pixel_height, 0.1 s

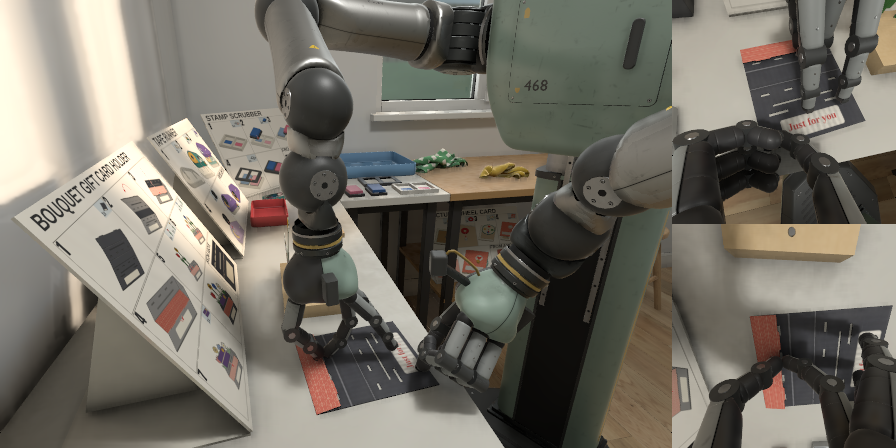R -19 333 422, 3 100 1, 96 -3 29, 0, tips 0 -10 143, 23 87 141, 0 4 146, -23 87 141. L 113 335 397, -59 81 4, 7 0 100, 0, tips 0 0 145, 23 -11 108, 0 -12 108, -23 -11 108. Base. Camera 355, 0 35 94, 100 1 0

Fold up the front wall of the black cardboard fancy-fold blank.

R325349016500500499500t500513494i500502499m500481488r500502499 L426365013500500499500t500502501i500500500m500500500r500500500 B500500500
